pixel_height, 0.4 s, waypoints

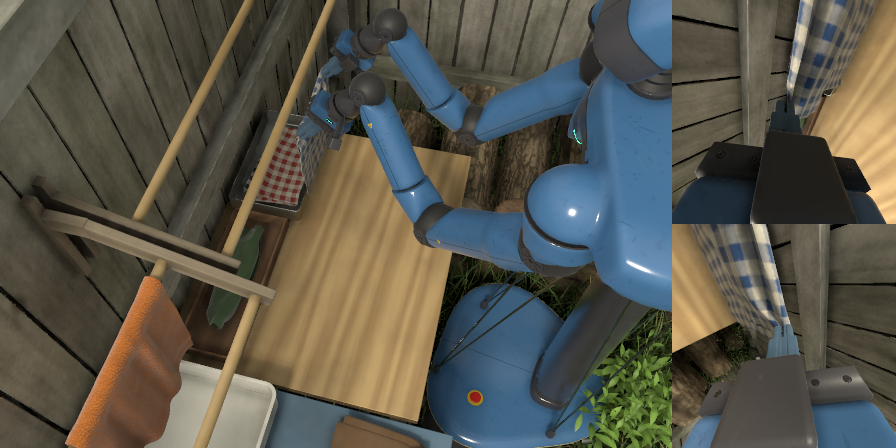R -71 1104 1133, -65 74 19, -71 -67 20, 2. L -125 1104 944, -65 74 19, 71 67 -21, 2. Base. Camera 1423, -4 85 53, 100 5 0

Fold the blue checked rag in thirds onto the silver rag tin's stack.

R319068317501500502498 L294128318501500502498 B500500500
